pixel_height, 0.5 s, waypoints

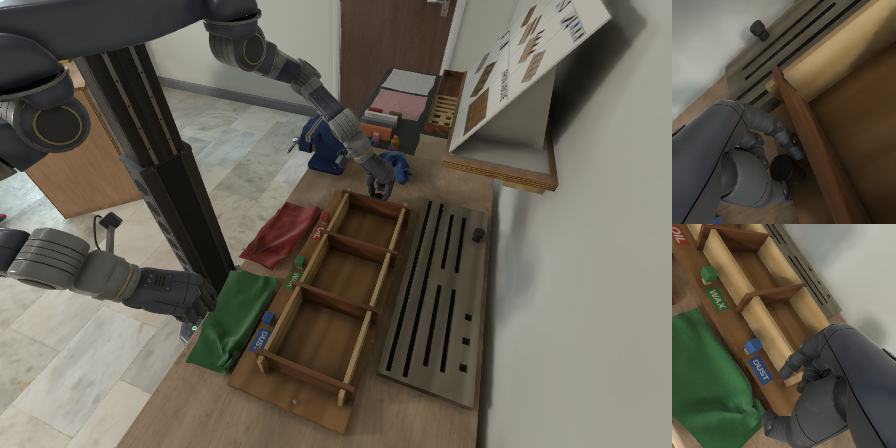R -253 558 296, 5 100 1, 98 -5 17, 22, tips 15 21 124, 15 73 126, 6 43 74, -10 41 66, -22 39 59. L 132 669 723, 1 100 -1, -94 1 34, 6, tips 2 -30 126, 30 -59 125, 7 -44 69, -9 -41 62, -22 -41 56. Base. Camera 720, 1 74 68, 100 -1 0

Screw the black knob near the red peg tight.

R195308162500500500501t500500500i500500500m500500500r500500500l500500500 L377197050500500500513t515508498i484488500m500500500r500500500l500500499 B500500500
